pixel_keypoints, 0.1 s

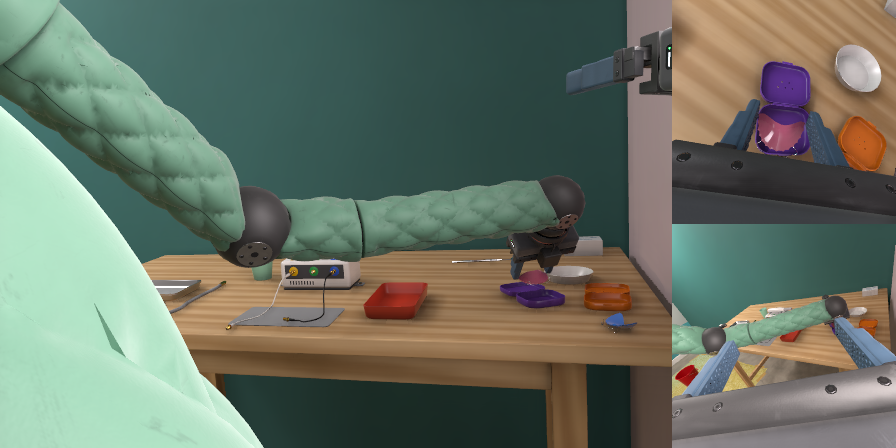R 284 -133 573, -23 -5 97, 97 -2 22, 110. L 375 87 1157, 7 59 81, 98 -18 5, 54. Camera 349, -8 -99 -14

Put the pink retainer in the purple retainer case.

R884249499735287500850294500 L715522511714567514681578509
